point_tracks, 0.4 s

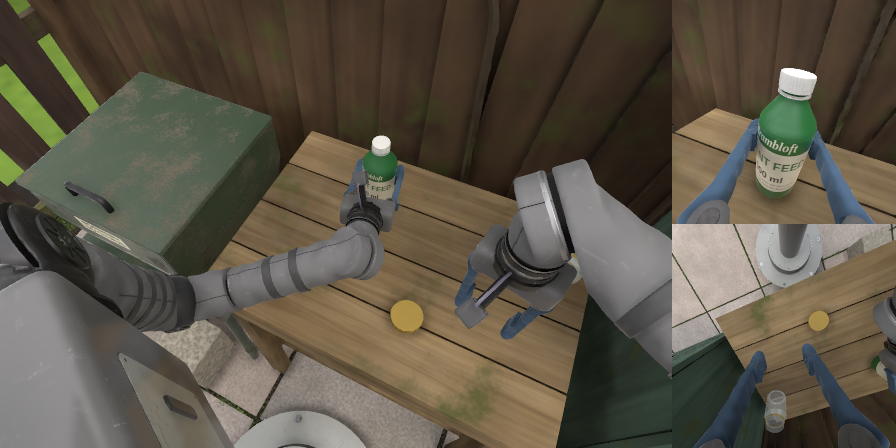R 215 123 582, 5 53 84, -77 -52 37, 57. L 94 -113 877, 25 -66 71, 97 18 -17, 69. Camera 781, -5 -54 -84
0: (514.1, 273.1, 0.481)
1: (512.0, 326.3, 0.568)
2: (462.9, 293.6, 0.597)
10: (368.3, 205.3, 0.791)
11: (399.6, 173.4, 0.869)
12: (358.6, 167.0, 0.884)

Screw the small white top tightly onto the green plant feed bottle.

0: (514.0, 272.6, 0.481)
1: (520.5, 332.1, 0.563)
2: (455.1, 287.8, 0.602)
10: (368.2, 205.4, 0.791)
11: (409.0, 175.0, 0.866)
12: (349.5, 165.6, 0.888)
